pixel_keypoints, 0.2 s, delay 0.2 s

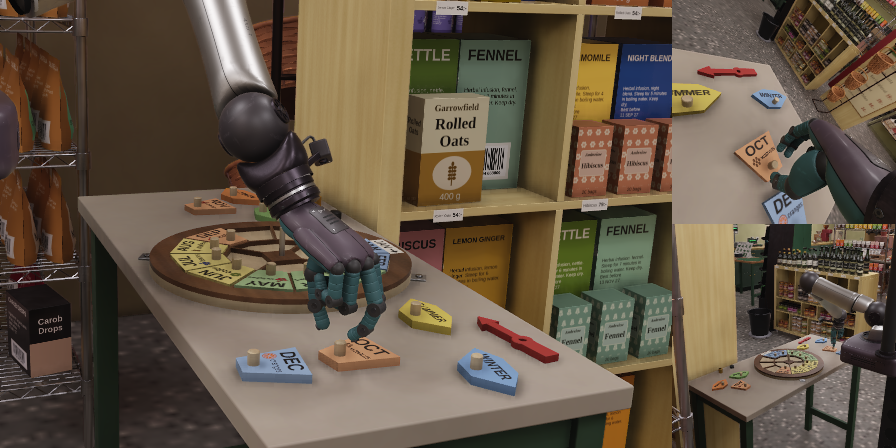R 5 110 1087, -5 96 26, 86 17 -47, 30, tips 15 24 124, 24 69 125, 7 69 125, -10 40 66, -21 39 60. Base. Camera 437, 5 -96 -26

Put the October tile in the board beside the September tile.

R507519505489667502516679509t500508500i500493500m500491500r500500500l500500500 B500500500
